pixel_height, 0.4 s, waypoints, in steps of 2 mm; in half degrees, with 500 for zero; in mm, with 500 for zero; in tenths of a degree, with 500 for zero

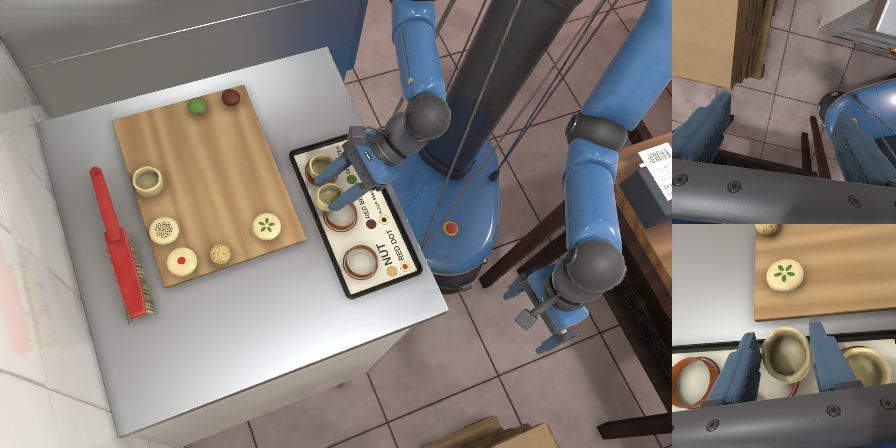R 93 1008 470, -66 68 -33, -45 0 89, 46. L 436 1004 243, -5 99 -12, -41 9 91, 94. Base. Camera 1986, 9 92 37, 99 -10 0

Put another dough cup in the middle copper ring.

R343201485500500499499 L528319491
